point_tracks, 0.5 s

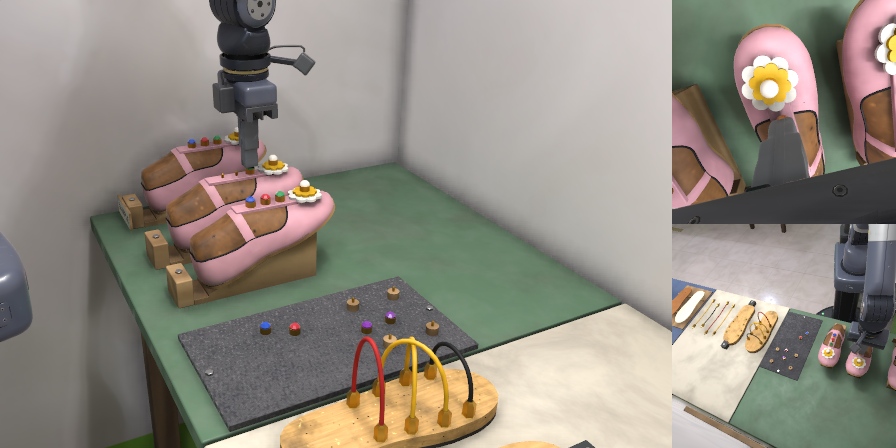R -127 -97 1024, -1 89 45, 48 40 -78, 0. Camera 508, 2 -90 -44
0: (245.0, 76.1, 0.971)
1: (245.9, 154.6, 1.032)
2: (251.1, 159.0, 1.016)

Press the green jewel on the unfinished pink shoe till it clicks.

0: (244.8, 75.5, 0.971)
1: (243.3, 151.8, 1.040)
2: (253.7, 160.6, 1.009)
